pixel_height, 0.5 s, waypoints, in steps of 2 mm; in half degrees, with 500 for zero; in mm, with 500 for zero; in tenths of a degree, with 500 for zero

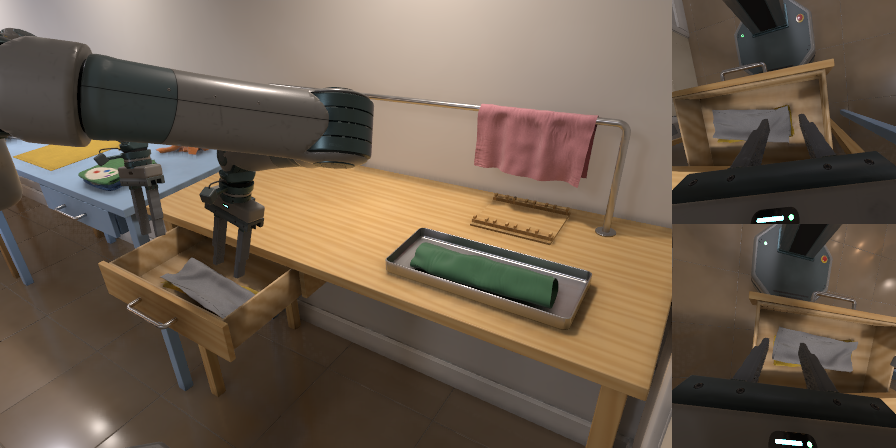R -280 581 907, -25 97 -3, -78 -18 60, 55. L -512 580 1092, 4 96 -26, -79 19 58, 55. Base. Camera 1419, -4 48 88, 100 8 0

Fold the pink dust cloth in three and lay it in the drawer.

R278218463540485481500 L191192463526522464500 B500500500
